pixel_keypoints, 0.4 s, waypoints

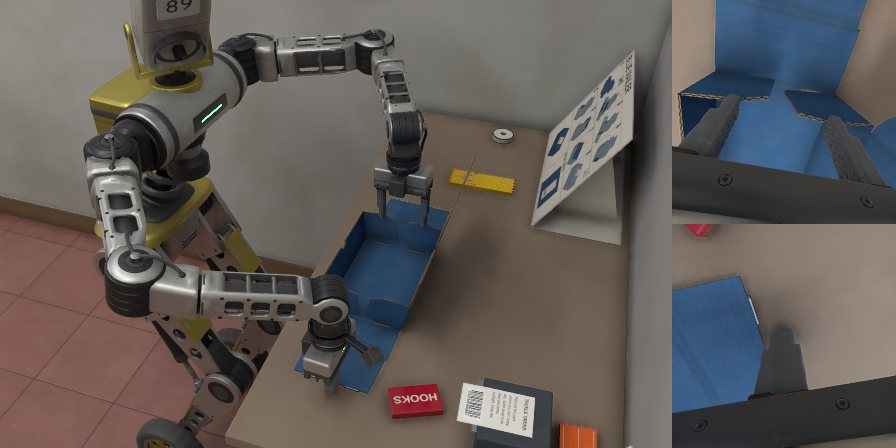R -8 278 1195, 2 78 63, -39 58 -72, 0. L 140 -18 1451, 5 79 61, 92 20 -33, 78. Base. Camera 985, -1 -78 -63

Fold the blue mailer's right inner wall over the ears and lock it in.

R499669513502730512498744512 L569426510584503513545488508 B500500500
